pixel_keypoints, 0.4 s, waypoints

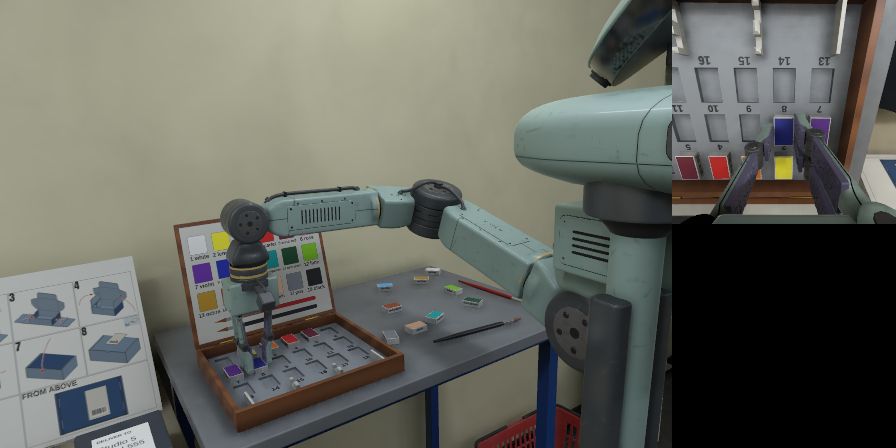R -139 234 823, 5 98 20, -87 14 -48, 24. Base. Camera 422, -6 -98 -20

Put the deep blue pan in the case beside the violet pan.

R414597500436688503405702495 B500500500
